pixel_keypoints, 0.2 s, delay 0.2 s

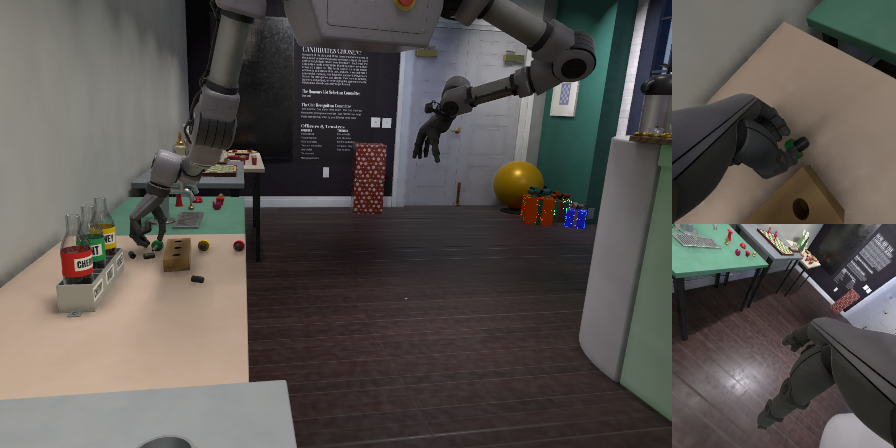R 283 -209 1518, -3 97 24, -35 -23 91, 96, tips 15 -12 123, 26 105 124, 5 106 125, -16 106 122, -40 102 103. L -518 44 1399, 25 93 25, 97 -26 1, 24, tips 21 -36 121, 23 -75 126, 5 -75 125, -11 -40 66, -27 -37 60. Base. Camera 1188, 3 -97 -24

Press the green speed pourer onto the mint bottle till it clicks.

R592340500 L306458499329514499310521499t495515504i500500500m500500500r500500500l500500500 B500500500
